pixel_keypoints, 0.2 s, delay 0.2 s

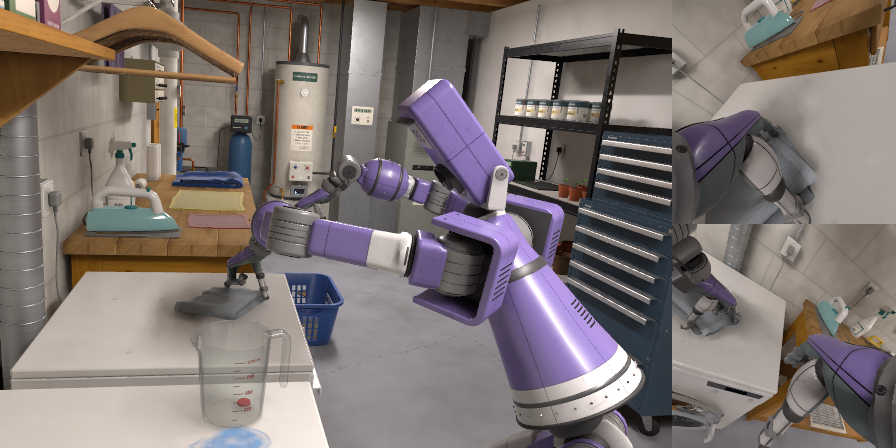R -84 27 1647, -7 97 21, -99 -9 6, 96, tips 15 -12 123, 21 103 125, 3 107 125, -13 107 122. L -236 179 1477, -2 98 19, 89 10 -45, 78, tips 15 16 122, 16 -111 121, 6 -44 74, -10 -40 66. Camera 529, 7 -97 -21

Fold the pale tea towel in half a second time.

R473452500t500500500i500503499m500500500r500499500 L411536498425607500397598497t500497501i500512504m500500500r500500500
